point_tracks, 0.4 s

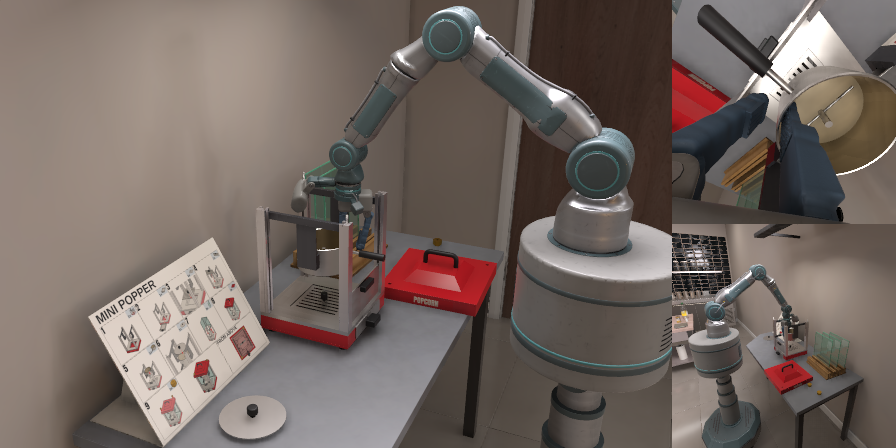R 30 56 1776, 0 92 39, -100 0 0, 21. Base. Camera 959, 0 -92 -39
0: (347.1, 201.2, 1.729)
1: (354.7, 245.2, 1.777)
2: (338.6, 245.1, 1.776)
base: (0.000, 0.000, 0.000)

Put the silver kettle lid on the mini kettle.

0: (347.4, 184.3, 1.708)
1: (355.5, 229.1, 1.756)
2: (339.2, 229.4, 1.754)
